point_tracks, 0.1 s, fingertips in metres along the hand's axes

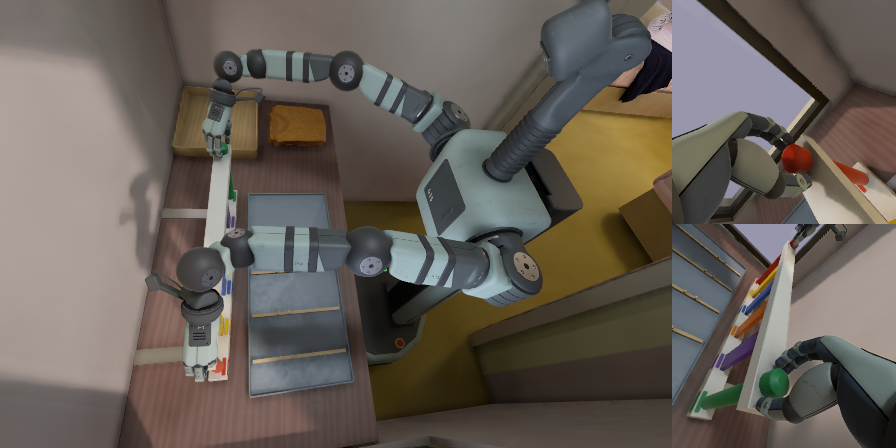R -310 -211 853, -19 51 84, -28 79 -54, 41, tips 13 13 104, 20 66 105, 5 66 105, -8 34 55. L -253 244 591, -19 51 84, -7 -86 50, 41, tips 12 -13 104, 20 -66 105, 5 -66 105, -8 -34 55. Base. Camera 1727, 19 -50 -84
0: (215.8, 110.3, 0.752)
1: (226.7, 138.8, 0.869)
2: (216.0, 153.4, 0.836)
3 thumb: (0.013, 0.013, 0.104)
4 index: (0.020, 0.066, 0.105)
5 middle: (0.005, 0.066, 0.105)
6 ring: (-0.008, 0.034, 0.055)
10: (188.1, 339.3, 0.490)
11: (203.7, 334.8, 0.606)
12: (198.8, 369.3, 0.576)
13 thumb: (0.012, -0.013, 0.104)
14 index: (0.020, -0.066, 0.105)
15 middle: (0.005, -0.066, 0.105)
16 ring: (-0.008, -0.034, 0.055)
base: (0.000, 0.000, 0.000)

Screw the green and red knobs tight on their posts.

0: (215.3, 110.6, 0.753)
1: (226.4, 139.0, 0.870)
2: (215.7, 153.6, 0.837)
3 thumb: (0.013, 0.012, 0.104)
5 middle: (0.005, 0.066, 0.106)
10: (187.8, 339.6, 0.490)
11: (203.6, 335.2, 0.606)
12: (198.7, 369.4, 0.576)
15 middle: (0.006, -0.066, 0.105)
